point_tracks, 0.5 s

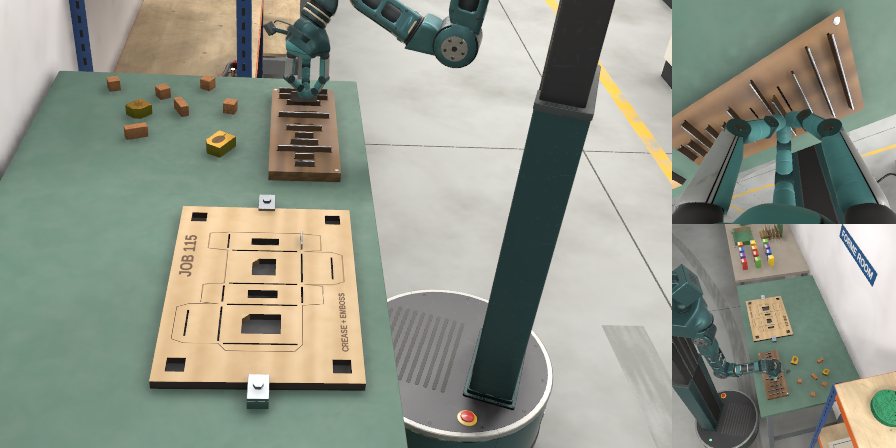R -64 -283 1702, -6 80 59, 83 -29 48, 0, tips 0 -6 151, 9 5 152, -5 3 151. Base. Camera 853, 6 -81 -59
0: (307.3, 37.2, 1.631)
1: (300.9, 91.2, 1.698)
2: (308.9, 89.3, 1.707)
3: (0.000, -0.006, 0.151)
4: (0.009, 0.005, 0.152)
5: (-0.005, 0.003, 0.151)
base: (0.000, 0.000, 0.000)

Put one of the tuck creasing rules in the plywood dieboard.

0: (300.9, 57.1, 1.538)
1: (289.4, 118.2, 1.587)
2: (307.4, 106.6, 1.631)
3: (0.000, 0.023, 0.130)
4: (-0.030, -0.017, 0.115)
5: (0.029, -0.016, 0.115)
